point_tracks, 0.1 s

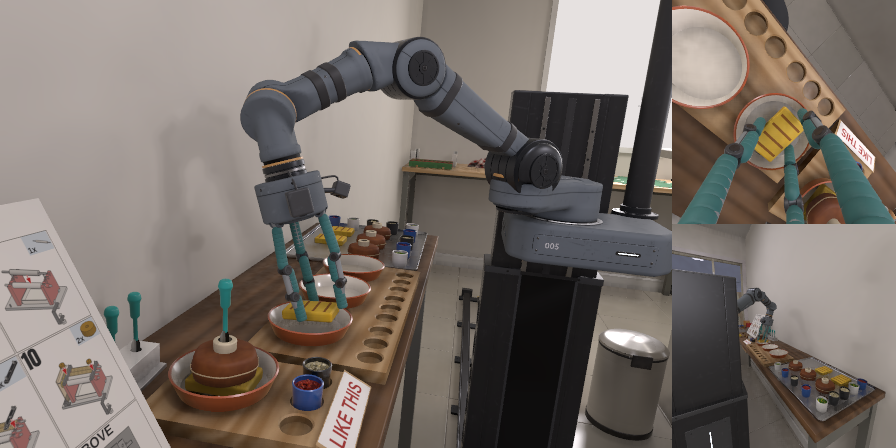R -28 121 775, 23 96 13, 94 -19 -29, 59. Base. Camera 359, 5 -97 -22
0: (298.2, 226.9, 0.759)
1: (293.9, 305.2, 0.786)
2: (341.1, 298.1, 0.763)
base: (0.000, 0.000, 0.000)

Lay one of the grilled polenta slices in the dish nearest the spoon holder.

0: (297.1, 238.7, 0.763)
1: (292.9, 316.1, 0.790)
2: (339.4, 309.4, 0.767)
